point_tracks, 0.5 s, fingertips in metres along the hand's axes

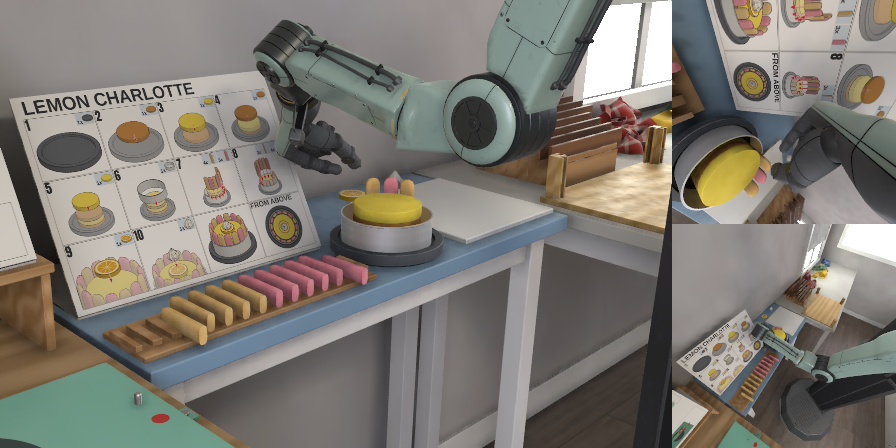R 9 -95 1392, 71 41 57, -68 17 72, 10, tips 20 36 149, 20 78 150, 8 52 89, -14 48 79. Base. Camera 486, 2 -95 -32
0: (284.5, 126.7, 1.324)
1: (347.4, 160.6, 1.382)
2: (334.4, 164.9, 1.403)
3 thumb: (0.020, 0.036, 0.149)
4 index: (0.020, 0.078, 0.150)
5 middle: (0.008, 0.052, 0.089)
6 ring: (-0.014, 0.048, 0.079)
base: (0.000, 0.000, 0.000)

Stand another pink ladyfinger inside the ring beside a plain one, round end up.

0: (275.9, 133.0, 1.290)
1: (331.1, 175.8, 1.358)
2: (315.6, 185.7, 1.367)
3 thumb: (0.020, 0.036, 0.148)
4 index: (0.020, 0.077, 0.150)
5 middle: (0.007, 0.052, 0.089)
